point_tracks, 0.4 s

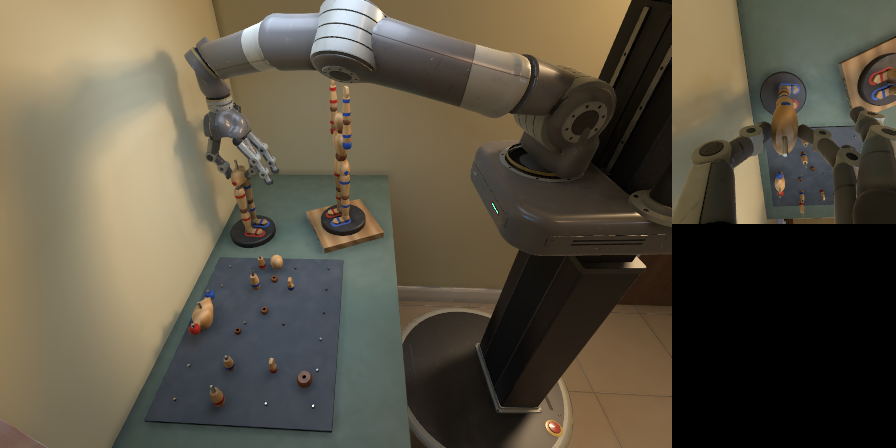R -270 -144 937, 5 78 62, 99 5 -15, 31, tips 0 -28 175, 30 95 176, 0 27 177, -30 95 176. Base. Camera 692, -4 -77 -63
0: (226.0, 128.9, 0.863)
1: (228.2, 170.2, 0.941)
2: (245.7, 170.8, 0.933)
3: (0.000, -0.028, 0.175)
4: (0.030, 0.095, 0.176)
5: (0.000, 0.027, 0.177)
6: (-0.030, 0.095, 0.176)
base: (0.000, 0.000, 0.000)

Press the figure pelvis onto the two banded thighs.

0: (227.1, 132.3, 0.869)
1: (231.6, 173.2, 0.946)
2: (244.0, 173.6, 0.940)
3: (0.000, -0.005, 0.166)
5: (0.000, -0.006, 0.163)
